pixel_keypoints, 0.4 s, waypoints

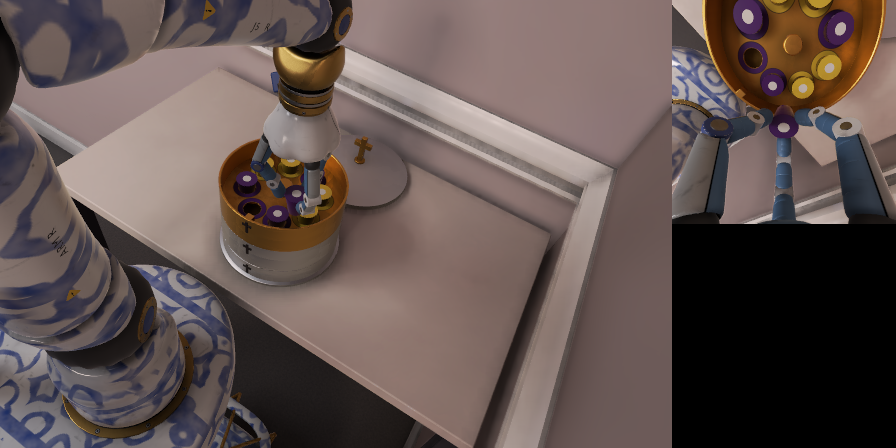R -53 -44 627, -13 63 77, 98 19 1, 29, tips 0 -22 147, 19 11 146, -20 11 147. Base. Camera 664, 14 -63 -77

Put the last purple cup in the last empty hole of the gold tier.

R419338573407434562430440563t500505498i494496497m507496497 B500500500
